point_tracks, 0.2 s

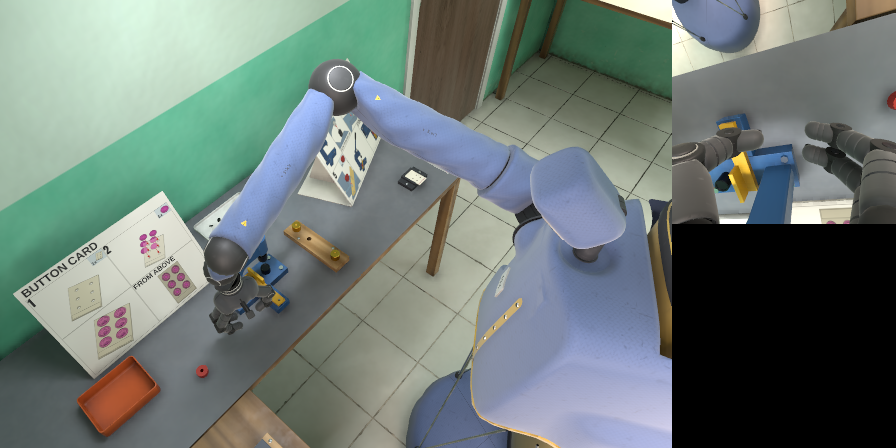R -231 242 1316, 9 55 83, -84 49 -24, 46, tips 0 -35 159, 15 33 160, -15 33 161. Camera 1238, -3 -63 -78
0: (236.2, 295.0, 1.216)
1: (258.5, 307.9, 1.324)
2: (236.5, 321.2, 1.308)
3: (0.000, -0.035, 0.159)
4: (0.015, 0.033, 0.160)
5: (-0.015, 0.033, 0.161)

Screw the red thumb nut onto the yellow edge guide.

0: (220.6, 307.1, 1.188)
1: (244.5, 321.7, 1.293)
2: (220.1, 331.9, 1.282)
4: (0.015, 0.034, 0.160)
5: (-0.015, 0.033, 0.160)
